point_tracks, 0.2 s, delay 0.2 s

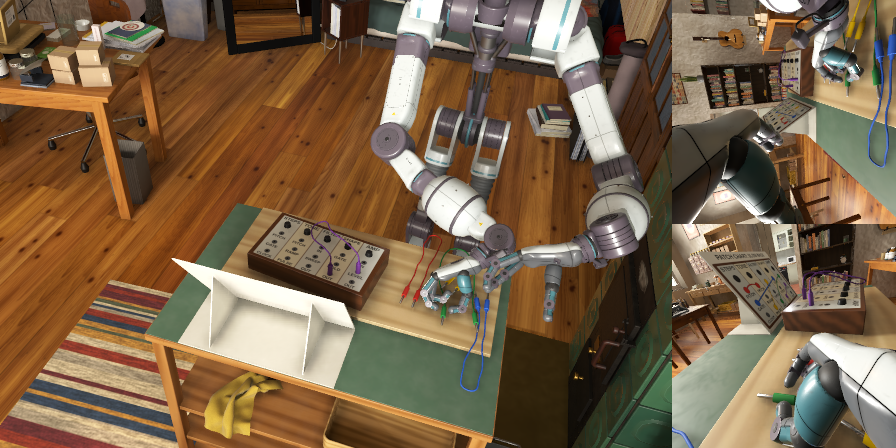R 292 241 1614, -19 98 -2, -97 -19 16, 11, tips 24 36 133, 26 81 135, 9 54 93. L 412 170 1333, -52 83 -19, 81 41 -42, 119, tips 21 14 152, 30 -130 154, 6 -130 154. Base. Camera 2044, 4 -75 -66
0: (450.2, 268.0, 1.616)
1: (447.5, 312.4, 1.611)
2: (436.0, 309.9, 1.616)
3: (0.024, 0.036, 0.133)
4: (0.026, 0.081, 0.135)
5: (0.009, 0.054, 0.093)
10: (541.6, 253.6, 1.356)
11: (546.9, 313.0, 1.304)
12: (489.1, 284.3, 1.363)
13: (0.021, 0.014, 0.152)
14: (0.030, -0.130, 0.154)
15: (0.006, -0.130, 0.154)
base: (0.000, 0.000, 0.000)

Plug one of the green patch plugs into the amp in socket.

0: (449.0, 271.6, 1.619)
1: (446.5, 315.9, 1.615)
2: (434.9, 313.5, 1.620)
3: (0.024, 0.035, 0.133)
10: (541.6, 253.5, 1.356)
11: (546.9, 312.9, 1.304)
12: (489.1, 284.3, 1.363)
